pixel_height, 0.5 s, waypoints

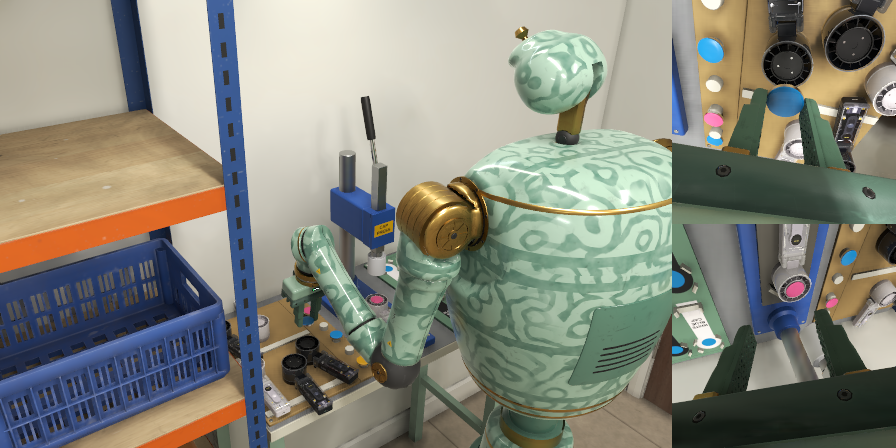R 196 750 1233, -48 86 17, -64 -21 -74, 52. L -69 829 1124, -10 98 15, -82 1 -57, 30. Base. Camera 930, 0 47 88, 100 0 0

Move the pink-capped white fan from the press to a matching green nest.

R398306080495526464500 L305318097500500500495 B500500500
